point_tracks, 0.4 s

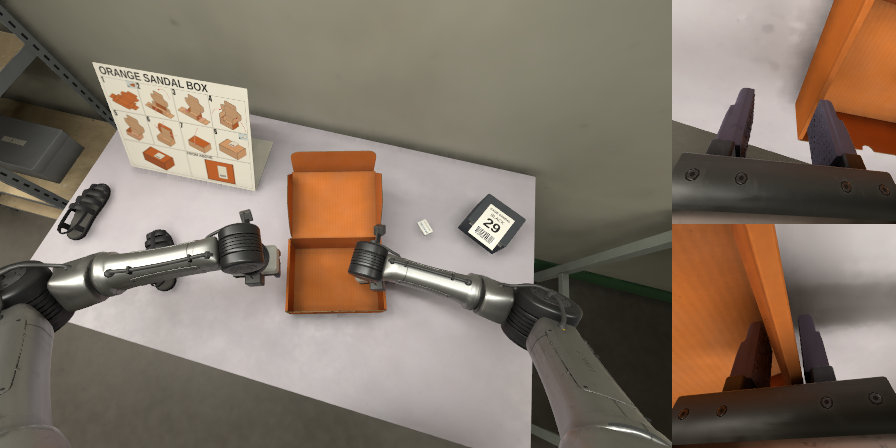R 122 139 762, 31 34 89, 95 -13 -28, 28. L -167 106 664, 0 36 93, 100 -6 3, 51. Base. Head 0 69. Camera 803, 0 -36 -93
0: (371.9, 265.9, 0.656)
1: (371.9, 275.9, 0.769)
2: (389.6, 274.6, 0.755)
10: (248.7, 255.5, 0.552)
11: (278.3, 267.5, 0.665)
12: (247.7, 269.6, 0.663)
base: (0.000, 0.000, 0.000)
head: (0.000, 1.200)

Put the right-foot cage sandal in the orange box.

0: (386.8, 257.1, 0.589)
1: (372.5, 269.9, 0.703)
2: (395.0, 269.0, 0.698)
10: (200.8, 253.9, 0.559)
11: (247.4, 263.1, 0.674)
12: (198.3, 271.1, 0.667)
head: (-0.002, 1.199)
